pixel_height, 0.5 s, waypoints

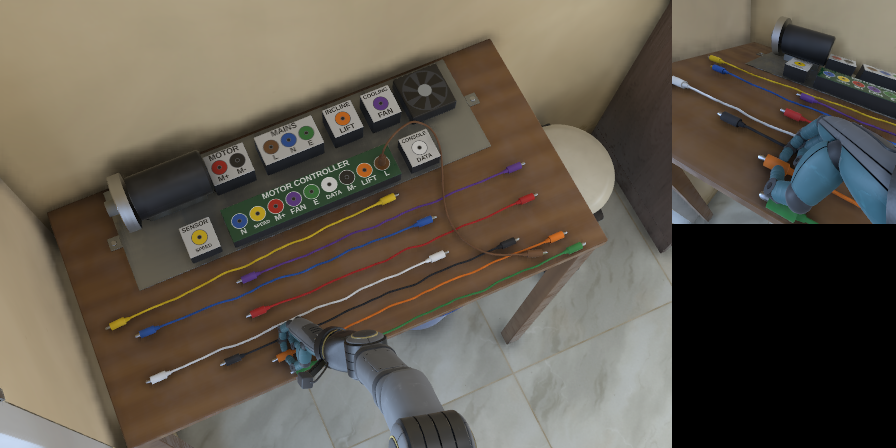R -98 1422 299, -42 86 -29, -41 11 91, 3, tips 16 27 90, 16 48 92, 5 36 59. Base. Camera 1424, -1 94 35, 100 1 0

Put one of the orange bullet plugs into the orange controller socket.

R276358002500500500497t499504498i500497499m500501496 B500500500
